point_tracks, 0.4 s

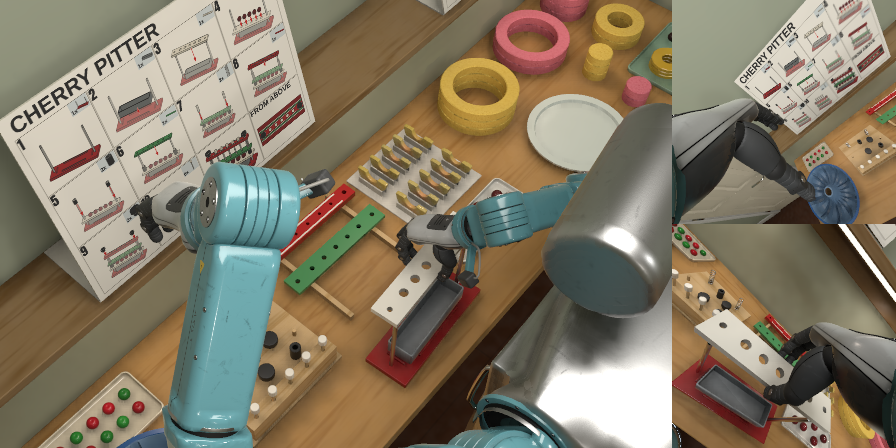R 144 65 1414, 1 58 81, -80 -49 36, 44, tips 15 15 124, 24 74 125, 6 75 125. L -140 34 915, 0 58 82, 76 53 -38, 96, tips 15 12 123, 21 -106 124, 4 -106 125. Base. Camera 1383, 0 -58 -82
0: (430.4, 220.1, 1.317)
1: (441.0, 273.8, 1.403)
2: (407.8, 253.6, 1.426)
3: (0.015, 0.015, 0.124)
4: (0.024, 0.074, 0.125)
5: (0.006, 0.075, 0.125)
10: (184.3, 184.7, 0.817)
11: (240.7, 286.6, 0.893)
12: (162.6, 225.9, 0.937)
13: (0.015, 0.012, 0.123)
14: (0.021, -0.106, 0.124)
15: (0.004, -0.106, 0.125)
base: (0.000, 0.000, 0.000)

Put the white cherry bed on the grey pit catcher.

0: (437.5, 228.1, 1.321)
1: (443.7, 278.8, 1.410)
2: (418.3, 263.2, 1.427)
3: (0.017, 0.043, 0.118)
4: (0.023, 0.060, 0.122)
5: (0.006, 0.061, 0.121)
10: (184.9, 184.7, 0.817)
11: (241.2, 286.7, 0.893)
12: (163.1, 225.9, 0.937)
